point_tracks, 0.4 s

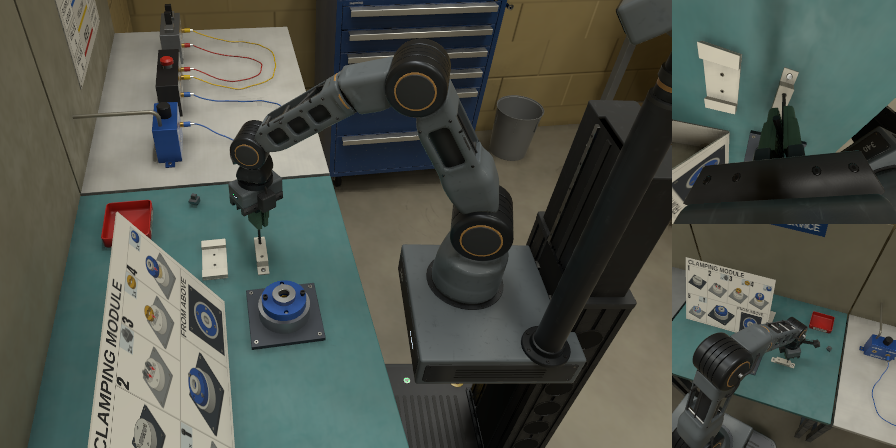R -163 -11 1194, -4 73 68, 77 -41 49, 5. Base. Camera 903, 4 -73 -68
0: (253.9, 172.6, 1.112)
1: (252.2, 220.4, 1.188)
2: (262.0, 215.6, 1.200)
base: (0.000, 0.000, 0.000)

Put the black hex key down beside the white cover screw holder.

0: (254.5, 178.4, 1.123)
1: (253.6, 225.0, 1.199)
2: (261.5, 221.1, 1.209)
